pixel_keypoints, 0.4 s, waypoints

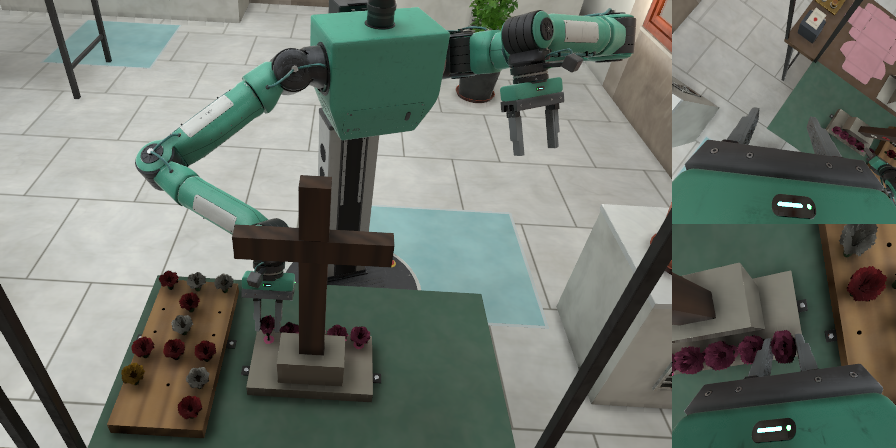R -153 228 1209, -5 96 26, -100 -6 1, 33. L 386 -151 1039, 16 96 22, -92 23 -32, 72. Base. Camera 1845, 4 -76 -65

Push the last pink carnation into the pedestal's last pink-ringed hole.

R432581508442655508422654508 L692288500 B500500500
